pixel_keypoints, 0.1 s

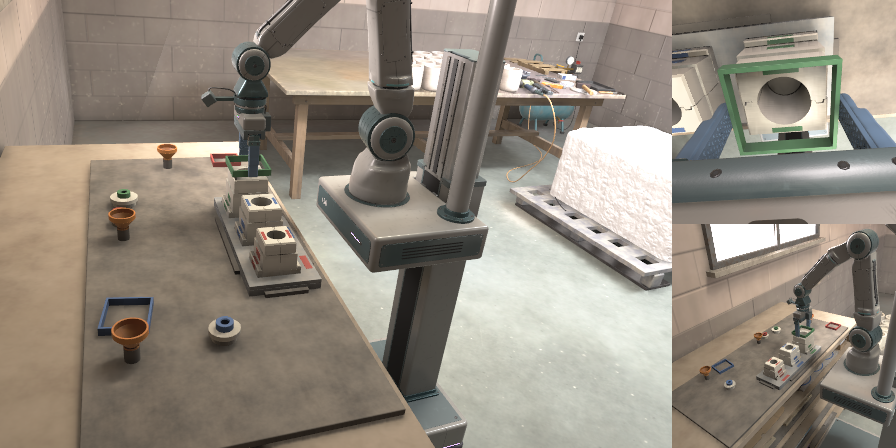R -197 -137 1258, -10 89 45, -33 -46 83, 93. Base. Camera 614, 10 -89 -45

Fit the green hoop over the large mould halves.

R413335503417426505408399501 B500500500
